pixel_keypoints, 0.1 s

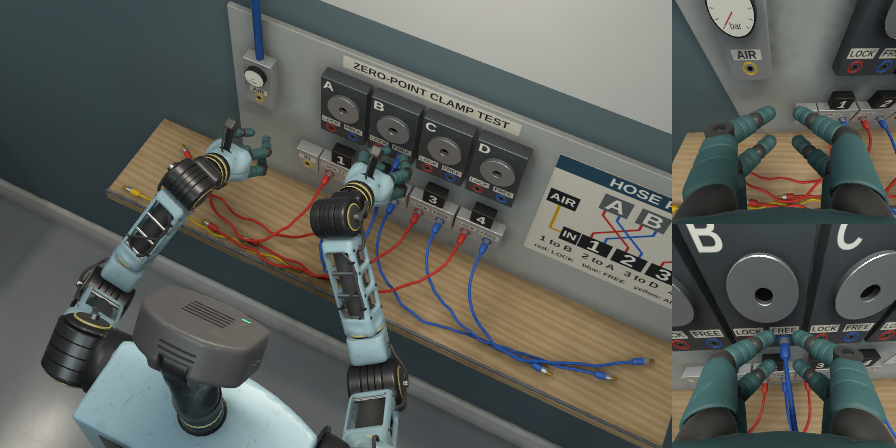R 100 -109 1559, 45 -45 77, 87 43 -25, 17, tips 19 -17 131, 19 16 131, -19 18 131, -19 -18 131. L -153 -148 1619, 42 -37 83, 87 43 -25, 17, tips 19 17 131, 19 -16 131, -19 -16 131, -19 17 131. Base. Camera 1559, 2 -53 -85

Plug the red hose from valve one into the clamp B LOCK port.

R526449494544400495565415494t500500500i500501500m500499500r500501500 L366428530404397529390390527r500500500 B500500500
